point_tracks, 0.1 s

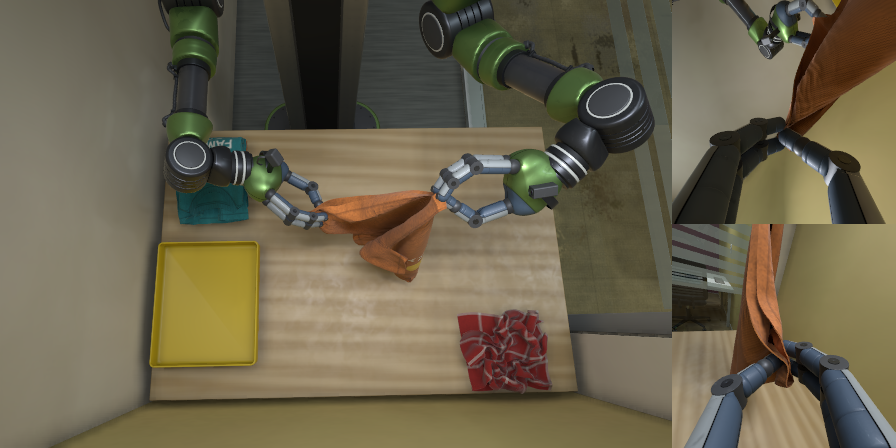R -31 -16 756, 81 58 7, -45 70 -56, 0, tips 0 -7 146, 12 4 147, -12 5 148. L 147 -38 576, -99 16 3, 15 90 40, 0, tips 0 3 141, 12 -7 145, -12 -5 144. Base. Camera 1093, 1 -22 -97
0: (261.9, 174.4, 0.747)
1: (320.0, 210.4, 0.762)
2: (314.6, 218.1, 0.750)
3: (0.000, -0.007, 0.146)
4: (0.012, 0.004, 0.147)
5: (-0.012, 0.005, 0.148)
10: (532.0, 180.8, 0.573)
11: (443.9, 201.8, 0.580)
12: (443.2, 188.1, 0.572)
13: (0.000, 0.003, 0.141)
14: (0.012, -0.007, 0.145)
15: (-0.012, -0.005, 0.144)
base: (0.000, 0.000, 0.000)

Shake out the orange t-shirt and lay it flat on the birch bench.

0: (257.4, 172.4, 0.739)
1: (314.8, 211.1, 0.753)
2: (309.2, 218.5, 0.741)
3: (0.000, 0.018, 0.131)
4: (0.012, -0.017, 0.136)
5: (-0.012, -0.016, 0.136)
10: (530.2, 174.4, 0.574)
11: (444.5, 202.5, 0.581)
12: (442.8, 189.3, 0.573)
13: (0.000, -0.009, 0.135)
14: (0.012, 0.007, 0.138)
15: (-0.012, 0.006, 0.139)
